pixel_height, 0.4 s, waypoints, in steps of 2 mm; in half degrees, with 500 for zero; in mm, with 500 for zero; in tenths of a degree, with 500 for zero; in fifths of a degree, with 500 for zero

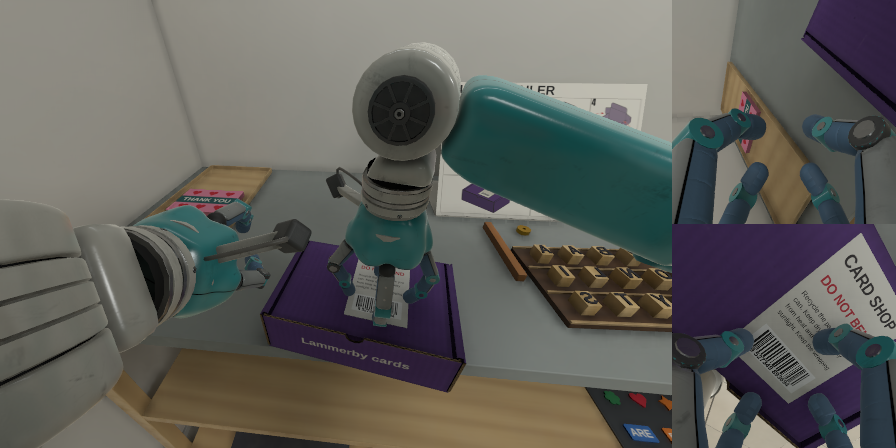R 53 250 214, 0 100 4, 99 0 -15, 57, tips 0 -36 123, 34 0 123, 0 34 123, -33 0 123. L -118 188 222, -2 54 84, 86 44 -27, 38, tips 0 26 123, 25 0 123, 0 -25 123, -26 0 123. Base. Head 3 35. Camera 1145, 0 58 82, 100 0 0

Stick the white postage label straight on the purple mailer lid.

R405314450536488496508t500496500i505500500m500505500r494500500 L228246479500500500501t500500500i500500500m500500500r501500499 B500500500 E500500
